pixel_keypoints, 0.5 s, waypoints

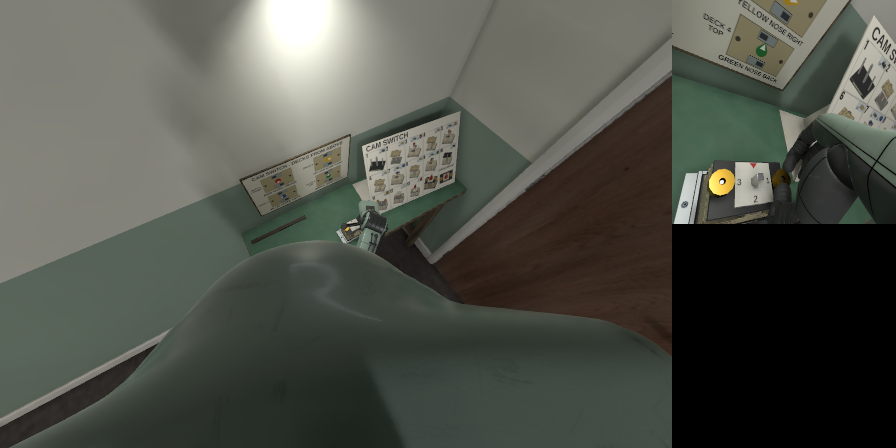R 115 -14 1008, 0 43 90, 9 -90 42, 8, tips 22 37 128, 24 74 131, 8 54 84, -13 49 74. Camera 965, 0 -45 -89

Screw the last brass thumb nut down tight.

R528474501525496503525492498t486500500i513499500m500500499r500501499
